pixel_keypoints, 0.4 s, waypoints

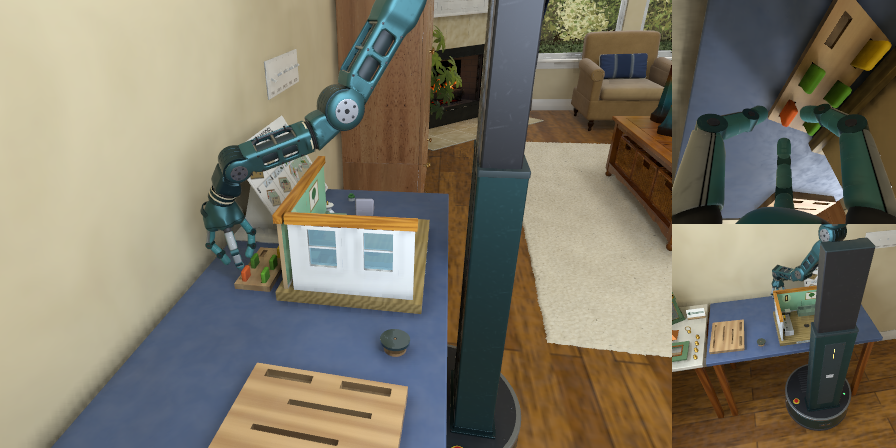R -237 83 1126, 21 89 40, 95 -10 -29, 45, tips 0 -31 152, 26 15 152, -26 15 152. Base. Camera 631, -5 -89 -44

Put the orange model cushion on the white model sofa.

R389502512394568510415565512i500500499m500500500 B500500500
